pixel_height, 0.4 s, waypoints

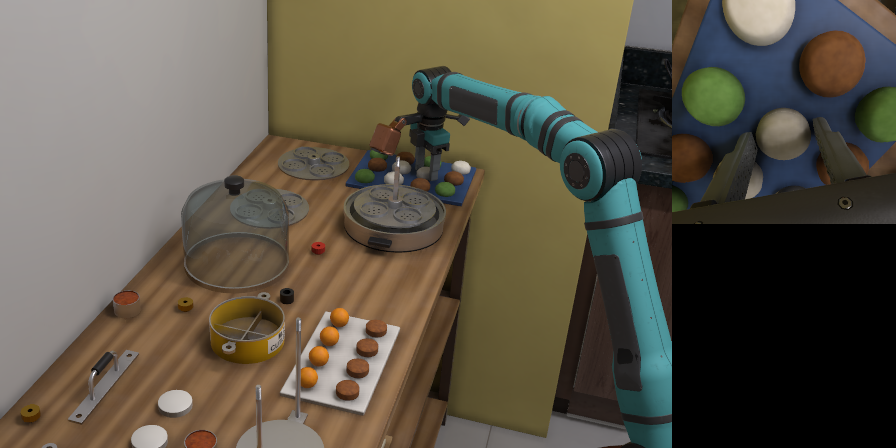R 253 988 1967, 0 100 0, 45 0 -89, 53. Camera 1019, 1 50 86, 100 -3 0

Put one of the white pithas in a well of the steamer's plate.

R426169031500500500495
